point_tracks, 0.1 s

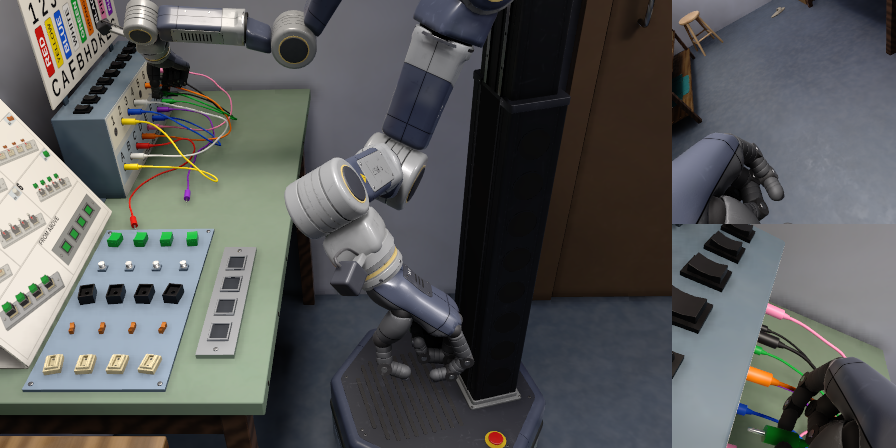R -397 -291 1492, -14 82 56, 25 -51 82, 1, tips 16 34 107, 20 56 109, 6 45 62, -10 44 55, -22 42 51. L 94 177 734, -5 92 39, -100 -6 3, 10, tips 18 -29 106, 18 -65 107, 6 -43 74, -10 -40 66, -22 -39 59. Base. Camera 1531, -4 -81 -58
0: (161.5, 45.5, 1.425)
1: (159.8, 98.0, 1.483)
2: (164.2, 94.6, 1.500)
3: (0.016, 0.034, 0.107)
4: (0.020, 0.056, 0.109)
5: (0.006, 0.045, 0.062)
6: (-0.010, 0.044, 0.055)
7: (-0.022, 0.042, 0.051)
10: (428.8, 286.3, 0.688)
11: (404.8, 379.1, 0.735)
12: (431.2, 381.0, 0.734)
13: (0.018, -0.029, 0.106)
14: (0.018, -0.065, 0.107)
15: (0.006, -0.043, 0.074)
16: (-0.010, -0.040, 0.066)
17: (-0.022, -0.039, 0.059)
base: (0.000, 0.000, 0.000)

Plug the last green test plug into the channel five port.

0: (156.9, 45.6, 1.425)
1: (155.5, 98.0, 1.483)
2: (159.8, 94.9, 1.500)
3: (0.018, 0.042, 0.103)
4: (0.021, 0.047, 0.104)
6: (-0.010, 0.043, 0.055)
7: (-0.022, 0.041, 0.051)
10: (428.9, 286.4, 0.687)
11: (404.7, 379.2, 0.735)
12: (431.4, 381.1, 0.734)
14: (0.017, -0.064, 0.107)
17: (-0.021, -0.039, 0.058)
base: (0.000, 0.000, 0.001)
